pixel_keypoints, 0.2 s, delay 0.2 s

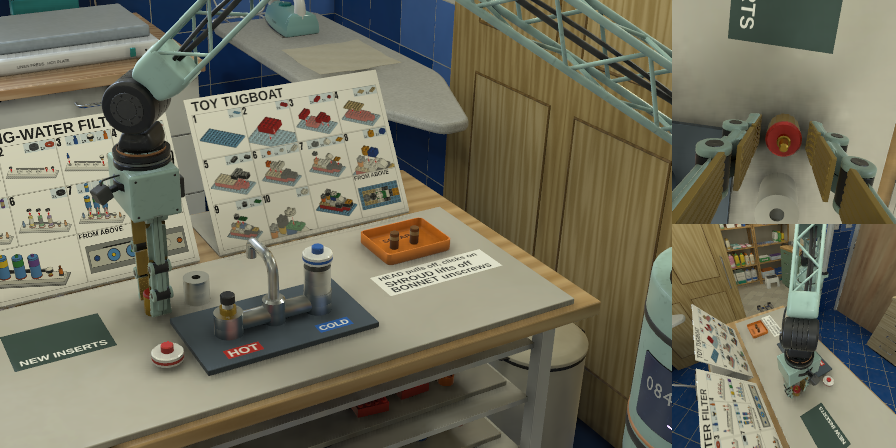R -304 115 1651, -1 90 44, -48 -39 79, 50. Camera 886, 1 -90 -44

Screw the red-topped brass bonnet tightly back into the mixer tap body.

R313508500322608510316596491
